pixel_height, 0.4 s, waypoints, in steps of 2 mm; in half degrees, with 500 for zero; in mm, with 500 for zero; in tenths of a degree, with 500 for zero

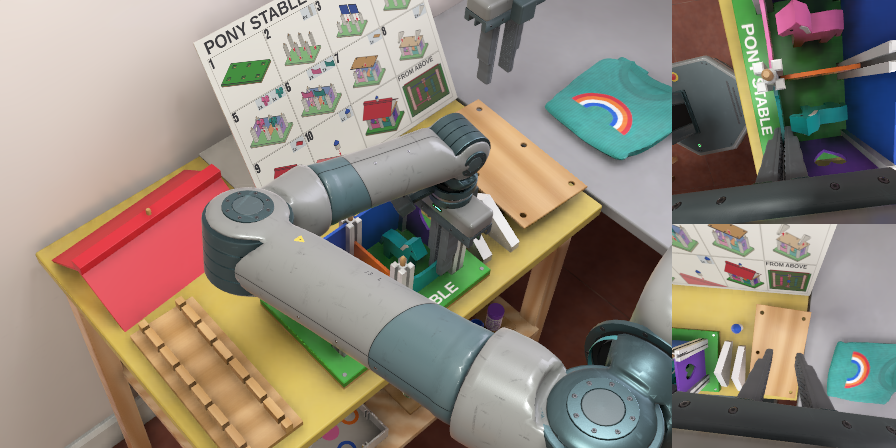R 256 995 1133, 0 100 0, 79 0 61, 37. L 157 1137 846, 0 100 0, -66 0 75, 4. Base. Camera 1908, 0 78 63, 100 0 0

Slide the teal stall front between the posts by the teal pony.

R494068456500500500501 L439261386500500500513 B500500500
